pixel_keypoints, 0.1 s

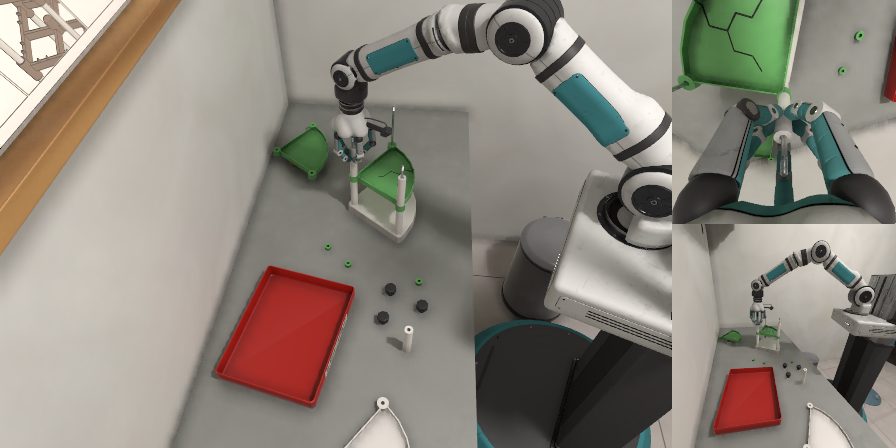R 45 -182 1312, 5 64 77, -100 5 2, 14, tips 0 -16 146, 14 -5 146, 8 12 146, -9 12 146, -14 -5 146. Base. Camera 1110, -5 -64 -77

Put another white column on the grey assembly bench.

R515327484520384486512385485t500510495i487505492m492488492r508488492l513505493 B500500500
